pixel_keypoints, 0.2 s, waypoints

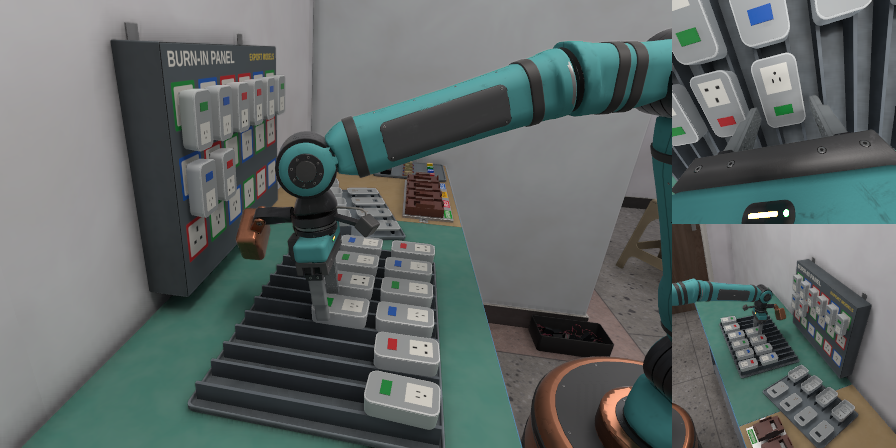R -14 121 673, 13 93 36, -19 38 -91, 69. Camera 437, 4 -92 -39

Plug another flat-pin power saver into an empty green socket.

R480520508495599507485644508
